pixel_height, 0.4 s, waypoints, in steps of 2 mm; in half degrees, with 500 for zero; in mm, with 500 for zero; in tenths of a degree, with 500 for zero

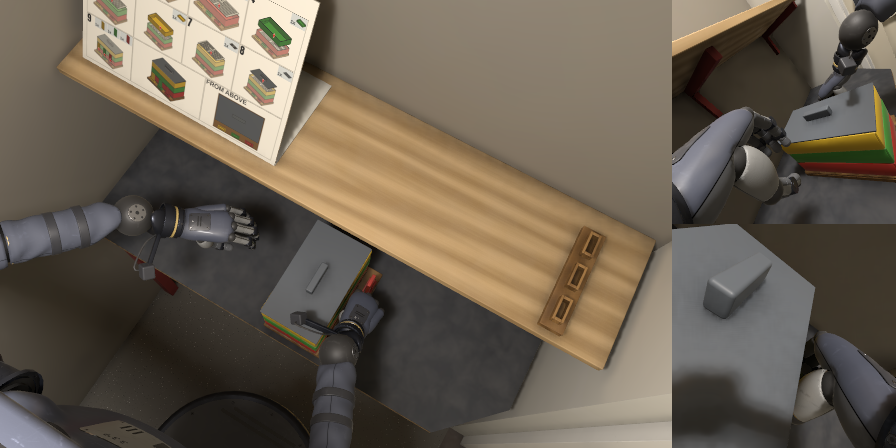R 73 1320 282, 0 99 12, 51 -10 86, 15, tips 15 25 124, 15 66 126, 6 44 68, -10 41 61, -21 41 55. L -165 1161 381, 41 91 1, -91 41 -3, 37, tips 15 -21 124, 21 -73 125, 4 -73 125, -13 -73 122, -28 -75 109. Base. Camera 2115, 2 94 35, 100 -3 0

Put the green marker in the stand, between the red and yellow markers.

R353310396500499500485t500504499i500496499m500499501r500500500l500499500 L239244477500500500500t500500500i500500500m500500500r500500500l500500500 B500500500
